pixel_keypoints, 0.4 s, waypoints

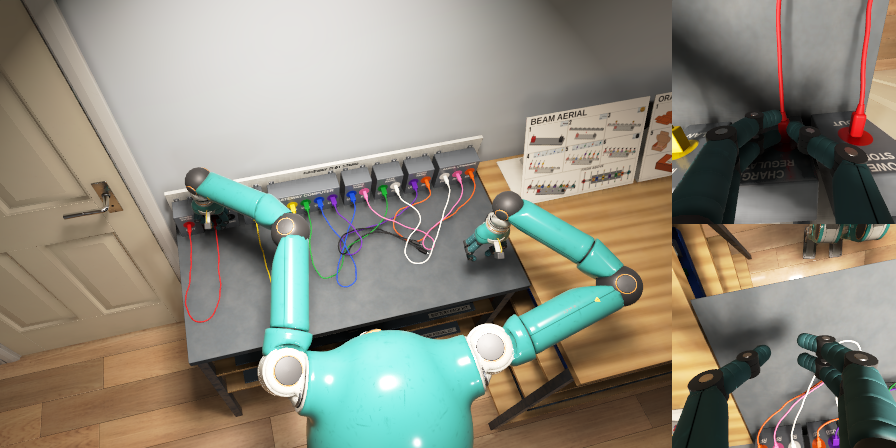R 405 81 1418, -3 53 85, -99 8 -9, 27, tips 0 -22 145, 12 22 147, -12 22 147. L -367 -1 1534, -3 48 88, -100 7 -7, 4, tips 0 11 144, 12 -10 147, -12 -10 146. Base. Camera 1384, 2 -53 -85

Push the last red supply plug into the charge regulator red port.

R655508501652540501633543500t500500500i500500500m500501500 L371468500372498499386498500t500510501i500490500m500490500 B500500500
